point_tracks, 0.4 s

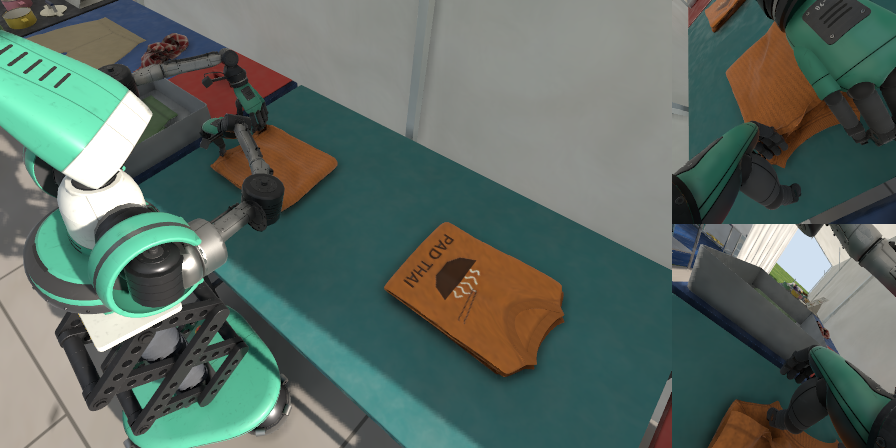R -395 -253 1347, -17 45 87, -72 -67 21, 52, tips 15 13 124, 21 80 125, 4 80 125, -13 81 121, -28 83 109. L -301 -347 1416, -18 46 87, -73 -66 19, 52, tips 15 -13 124, 21 -80 125, 4 -81 126, -12 -81 121, -28 -83 109. Base. Camera 902, -5 -63 -77
0: (210.2, 120.8, 1.242)
1: (221.1, 152.4, 1.340)
2: (206.6, 138.6, 1.355)
3: (0.015, 0.013, 0.124)
4: (0.021, 0.080, 0.125)
5: (0.004, 0.080, 0.125)
6: (-0.013, 0.081, 0.121)
7: (-0.028, 0.083, 0.109)
10: (247.0, 96.5, 1.312)
11: (240.1, 115.4, 1.423)
12: (254.5, 128.2, 1.409)
13: (0.015, -0.013, 0.124)
14: (0.021, -0.080, 0.125)
15: (0.004, -0.081, 0.126)
16: (-0.012, -0.081, 0.121)
17: (-0.028, -0.083, 0.109)
base: (0.000, 0.000, 0.000)

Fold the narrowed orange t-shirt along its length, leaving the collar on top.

0: (204.4, 113.8, 1.226)
1: (217.8, 147.5, 1.319)
2: (203.5, 134.8, 1.339)
3: (0.015, 0.012, 0.124)
4: (0.021, 0.081, 0.125)
6: (-0.012, 0.080, 0.121)
7: (-0.027, 0.083, 0.109)
10: (244.5, 88.3, 1.302)
11: (239.6, 110.1, 1.414)
12: (254.2, 121.9, 1.395)
14: (0.021, -0.081, 0.126)
15: (0.004, -0.081, 0.125)
16: (-0.013, -0.080, 0.121)
